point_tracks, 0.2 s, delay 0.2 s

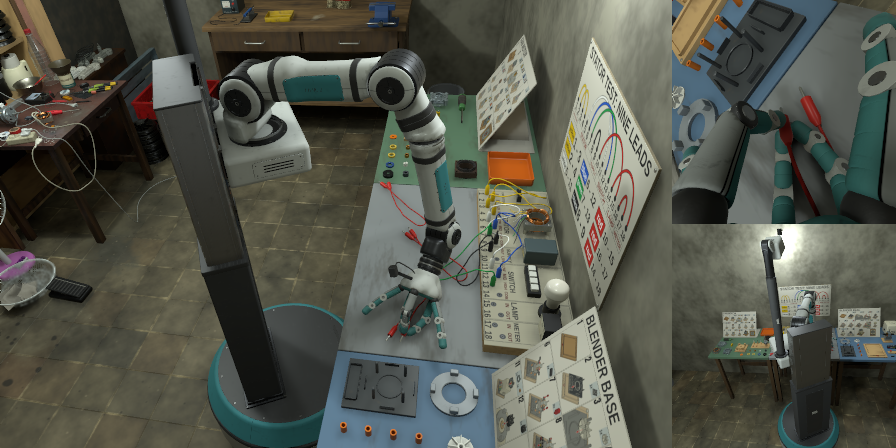R 169 254 1204, -38 92 -8, 39 23 89, 8, tips 0 -11 144, 100 -32 139, 9 10 145, -8 10 145, -101 -32 139. Base. Camera 1017, -7 -75 -66
0: (422.7, 281.9, 1.213)
1: (403.2, 327.8, 1.191)
2: (406.2, 328.3, 1.217)
3: (0.000, -0.011, 0.144)
4: (0.100, -0.032, 0.139)
5: (0.009, 0.010, 0.145)
6: (-0.008, 0.010, 0.145)
7: (-0.101, -0.032, 0.139)
base: (0.000, 0.000, 0.000)

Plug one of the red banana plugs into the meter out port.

0: (425.7, 262.8, 1.179)
1: (406.1, 309.9, 1.161)
2: (408.3, 310.5, 1.179)
3: (0.000, 0.008, 0.130)
4: (0.091, -0.030, 0.144)
5: (-0.003, -0.005, 0.133)
6: (0.005, -0.006, 0.132)
7: (-0.094, -0.030, 0.143)
